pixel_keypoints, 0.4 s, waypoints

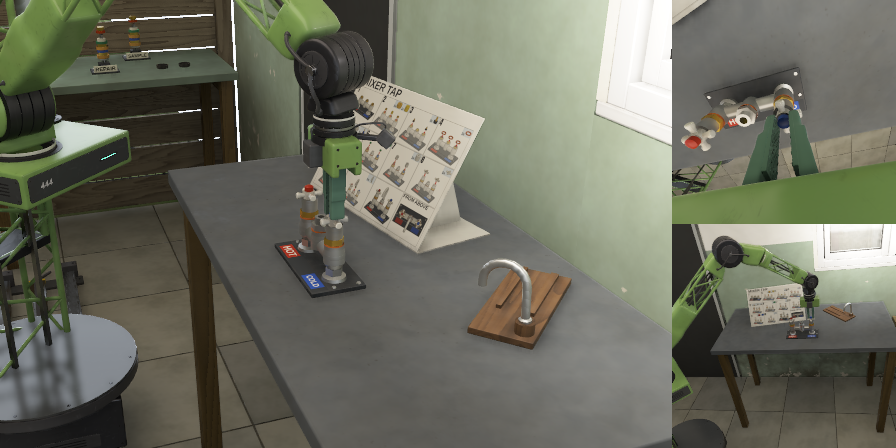R -3 -9 1278, 0 92 40, 35 37 -86, 14. Base. Camera 616, 0 -92 -40

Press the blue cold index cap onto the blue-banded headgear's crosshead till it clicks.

R497390504495494501500504506 B500500500
